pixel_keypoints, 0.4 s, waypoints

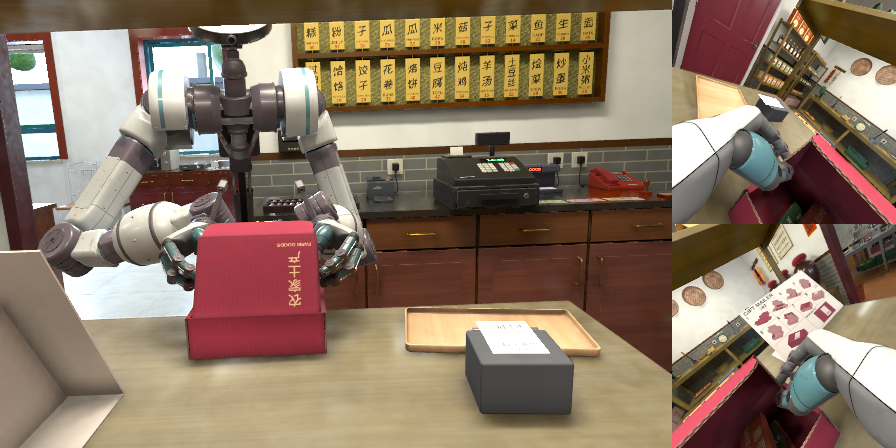R -250 96 924, 57 53 -63, -79 15 -59, 9, tips 21 42 154, 30 75 155, 5 68 154. L -29 92 931, -37 58 -72, -90 -5 43, 0, tips 23 -47 153, 30 -69 155, 6 -66 154. Base. Camera 386, -4 -98 -19

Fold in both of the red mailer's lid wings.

R334504536370549547342556531t501486499i499514499m500518500 L507517499479573499486574501t501487496i499511496m500506497 B500500500
